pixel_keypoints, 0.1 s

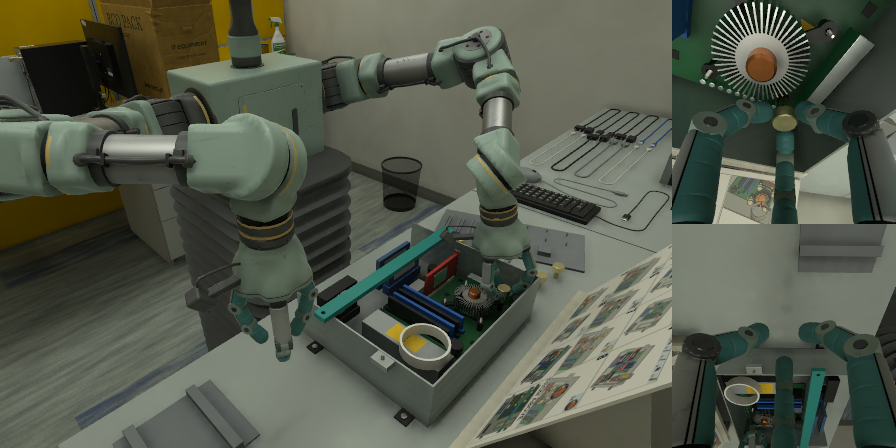R -71 141 550, 2 86 51, -26 -49 83, 32, tips 0 -24 147, 21 12 147, -21 12 147. L 311 117 811, 24 85 47, -20 -43 88, 24, tips 0 20 147, 17 -10 145, -18 -9 148. Base. Camera 587, -2 -86 -51

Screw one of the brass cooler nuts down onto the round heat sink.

R434549500446686504440646497t500500500i500500500m500500500 L662511499657582501674602496t500500499i499500500m501500500 B500500500
